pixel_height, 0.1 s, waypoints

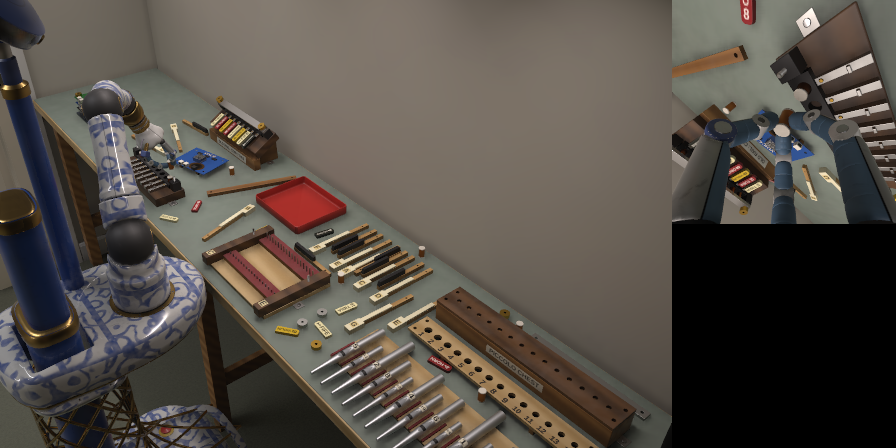R -542 1045 1875, 36 91 21, -85 23 48, 13, tips 0 -15 146, 12 7 145, -12 7 146. Base. Camera 1153, -1 57 82, 100 2 0

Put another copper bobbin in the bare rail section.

R163167080501497499488t500508497i492494496m510495494 B500500500
